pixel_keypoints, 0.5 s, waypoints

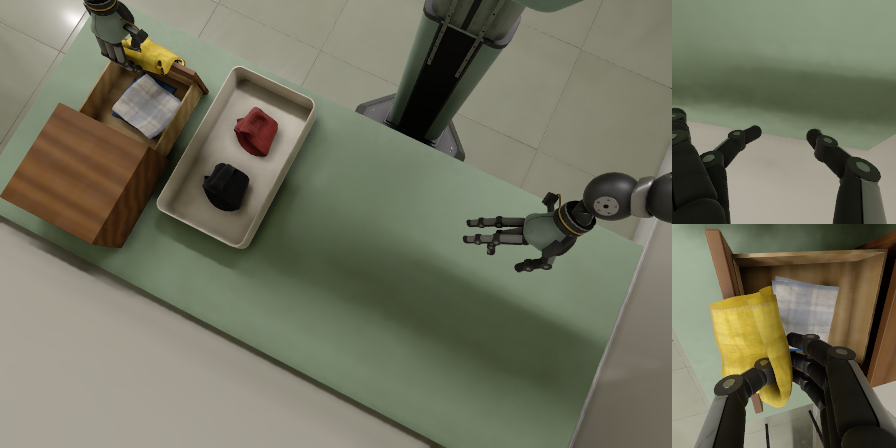R -500 -407 916, -10 34 94, -44 83 -35, 0, tips 0 -7 143, 23 11 147, 0 10 146, -23 8 147. L 358 71 778, -34 49 80, 86 50 6, 52, tips 0 36 145, 23 -102 129, 0 -34 147, -23 -103 129. Base. Camera 1783, 0 -14 -99

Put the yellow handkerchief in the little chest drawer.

R275229538299281533294288533t500511494i500500499m500487494r500499499 L715508500684563500654535500t500500500m500500500r500500500 B500500500
